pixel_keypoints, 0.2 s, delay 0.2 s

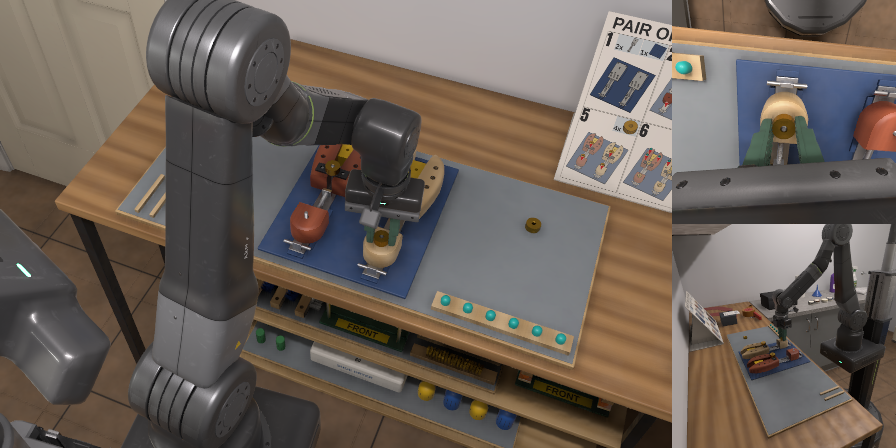R 72 18 1161, 0 62 78, -98 -16 13, 24. Base. Camera 993, 0 -63 -78

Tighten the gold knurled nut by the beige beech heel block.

R548440500562522497527509502 B500500500
